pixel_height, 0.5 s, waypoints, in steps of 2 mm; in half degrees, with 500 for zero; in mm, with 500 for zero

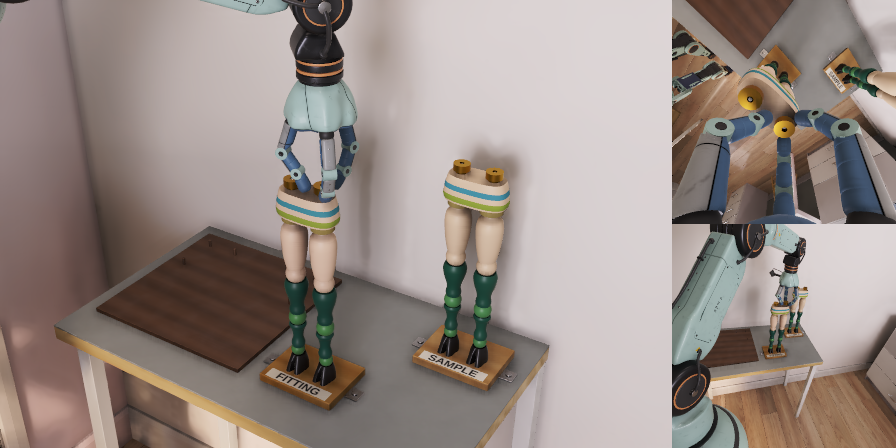R -24 539 1054, 0 100 0, 95 0 -31, 30, tips 0 -23 147, 20 11 146, -19 11 146. Camera 1620, 0 50 87, 100 1 0

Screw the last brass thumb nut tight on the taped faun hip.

R321183540500374501501t500500500i500500500m500500500
